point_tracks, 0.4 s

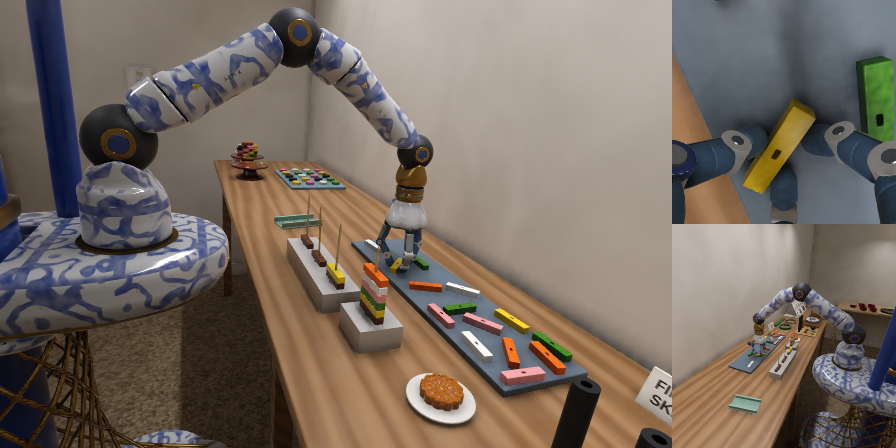R 146 88 905, -8 95 31, 91 19 -38, 26, tips 0 -21 147, 18 10 147, -18 10 147. Base. Camera 383, 7 -95 -31
0: (405.9, 211.3, 0.869)
1: (389.4, 259.4, 0.914)
2: (408.8, 264.0, 0.897)
3: (0.000, -0.021, 0.147)
4: (0.018, 0.010, 0.147)
5: (-0.018, 0.010, 0.147)
base: (0.000, 0.000, 0.000)

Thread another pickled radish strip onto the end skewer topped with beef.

0: (406.1, 210.4, 0.868)
1: (393.9, 259.6, 0.909)
2: (404.4, 262.1, 0.900)
3: (0.000, -0.016, 0.146)
4: (0.013, 0.007, 0.145)
5: (-0.013, 0.007, 0.145)
